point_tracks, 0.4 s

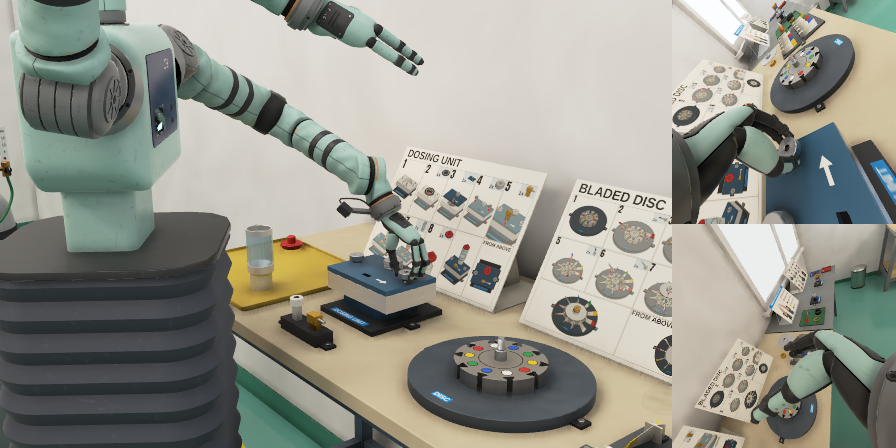R 72 -232 1044, 62 22 76, 59 51 -63, 81, tips 13 -10 103, 18 89 104, 3 90 105. L 132 93 1502, 1 97 25, -81 -14 57, 22, tips 12 -23 104, 21 -56 105, 5 -58 105. Base. Camera 610, -2 -96 -27
0: (333.6, 9.2, 0.953)
1: (366.3, 34.3, 1.075)
2: (414.3, 62.4, 1.012)
3: (0.013, -0.010, 0.103)
4: (0.018, 0.089, 0.104)
5: (0.003, 0.090, 0.105)
10: (405.0, 210.6, 1.472)
11: (395.0, 269.9, 1.514)
12: (413.7, 273.7, 1.490)
13: (0.012, -0.023, 0.104)
14: (0.021, -0.056, 0.105)
15: (0.005, -0.058, 0.105)
base: (0.000, 0.000, 0.000)

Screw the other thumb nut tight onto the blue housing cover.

0: (333.4, 9.2, 0.952)
1: (366.2, 34.4, 1.074)
2: (414.3, 62.5, 1.011)
10: (407.1, 211.2, 1.472)
11: (403.4, 269.9, 1.516)
12: (407.5, 274.4, 1.491)
13: (0.015, -0.040, 0.098)
14: (0.019, -0.047, 0.102)
15: (0.005, -0.048, 0.101)
